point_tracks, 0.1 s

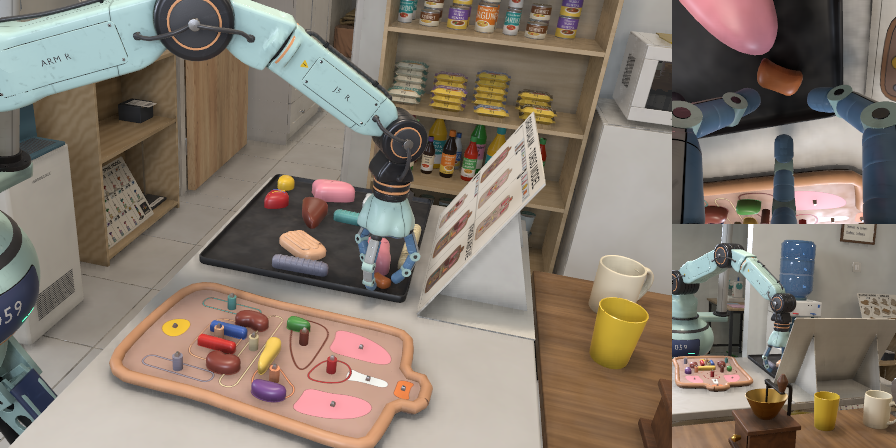R 74 87 1099, -9 90 43, 56 41 -72, 45, tips 0 -30 146, 26 15 146, -26 15 146. Base. Camera 582, 8 -90 -43
0: (386.8, 210.5, 1.047)
1: (366.7, 265.0, 1.122)
2: (389.4, 282.4, 1.075)
3: (0.000, -0.030, 0.146)
4: (0.026, 0.015, 0.146)
5: (-0.026, 0.015, 0.146)
base: (0.000, 0.000, 0.000)

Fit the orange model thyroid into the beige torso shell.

0: (387.7, 202.6, 1.049)
1: (366.6, 259.3, 1.118)
2: (391.3, 272.9, 1.083)
3: (0.000, -0.027, 0.146)
4: (0.023, 0.013, 0.146)
5: (-0.023, 0.013, 0.146)
